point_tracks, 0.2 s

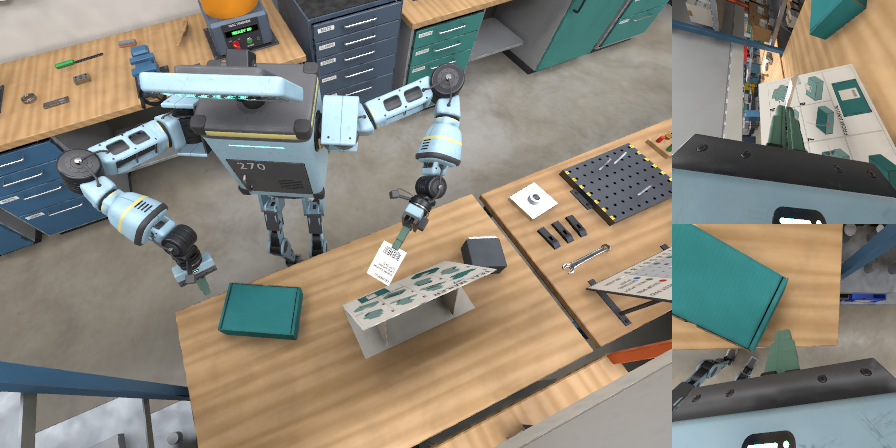R -412 210 1036, 11 79 61, -82 42 -39, 0. L 180 65 969, -52 85 -10, 22 24 95, 0. Base. Camera 1151, -4 -49 -87
0: (190.7, 262.3, 0.963)
1: (208.1, 287.7, 1.040)
2: (202.0, 290.8, 1.032)
10: (415.4, 210.7, 0.981)
11: (395.6, 245.6, 0.978)
12: (395.4, 244.4, 0.959)
base: (0.000, 0.000, 0.000)

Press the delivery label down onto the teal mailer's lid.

0: (192.0, 265.5, 0.953)
1: (208.6, 288.7, 1.037)
2: (202.5, 292.1, 1.028)
10: (402.3, 219.1, 0.970)
11: (380.6, 253.3, 0.970)
12: (379.9, 252.2, 0.951)
